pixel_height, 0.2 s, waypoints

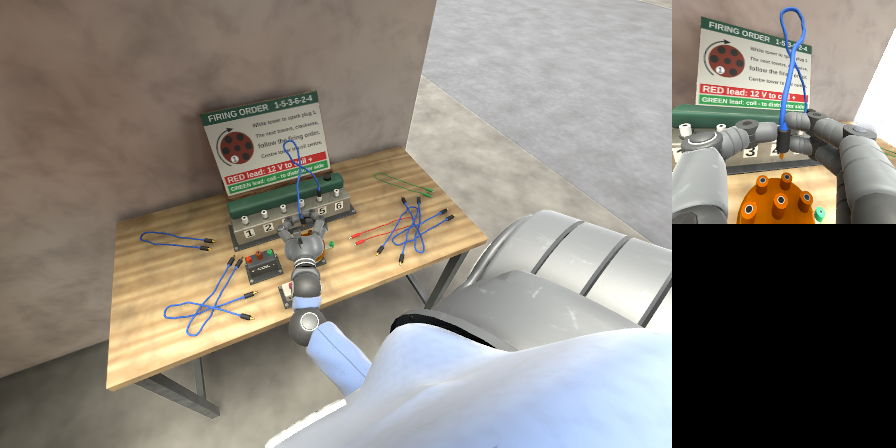R -108 702 625, -12 6 99, 99 -11 13, 6, tips 0 -17 158, 15 8 160, -15 15 159. Base. Head -38 50. Camera 900, 0 77 64, 100 0 0

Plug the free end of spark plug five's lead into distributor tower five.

R296226177513502511494t500517490i500486493m500487494 B500500500
